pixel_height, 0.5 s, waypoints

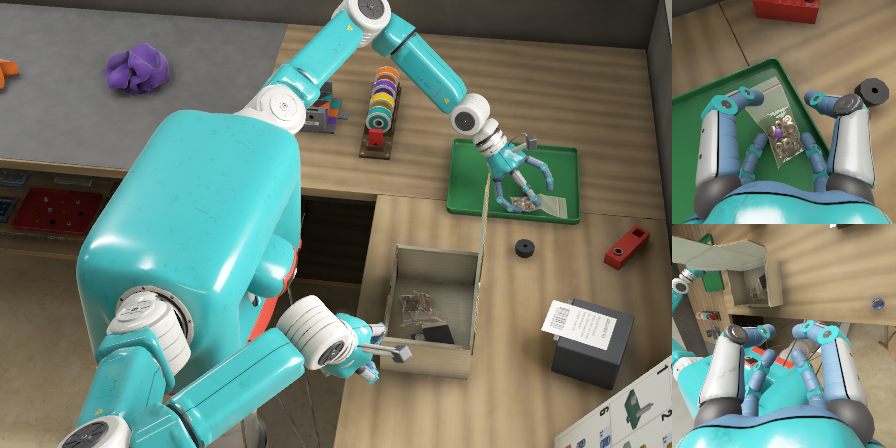R 21 1141 923, 28 81 51, -80 49 -34, 30, tips 0 -22 123, 22 0 123, 0 21 123, -22 0 123. L 383 1418 1547, 61 68 -41, -1 -52 -86, 62, tips 0 38 123, 37 0 123, 0 -38 123, -38 0 123. Base. Camera 1454, -1 69 72, 100 1 0

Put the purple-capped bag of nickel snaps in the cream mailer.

R359352314500500500499t500500500i501500500m500500500r499500500 L530197032500500500483t500491500i491500500m500509500r509500500 B500500500
